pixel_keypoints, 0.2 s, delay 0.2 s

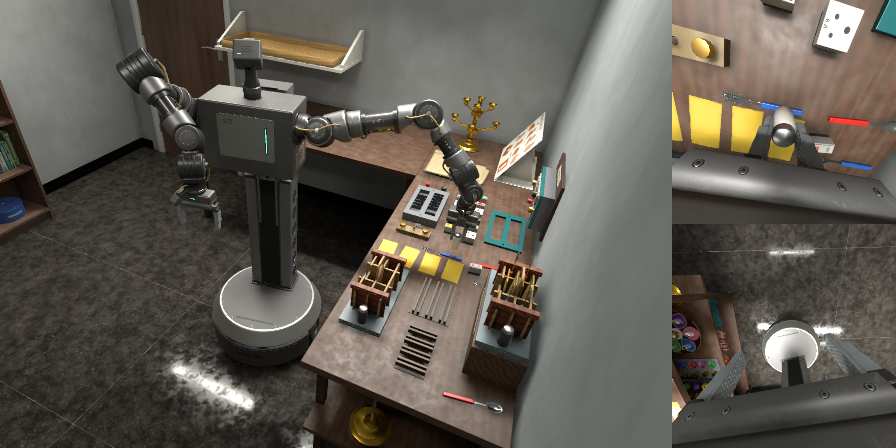R -438 -4 1381, -6 81 59, -97 -17 14, 110. L 464 52 1633, -7 83 55, 91 27 -30, 29. Base. Camera 1063, 6 -81 -58

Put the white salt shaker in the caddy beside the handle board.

R360449500 L600485478596529477590526472 B500500500
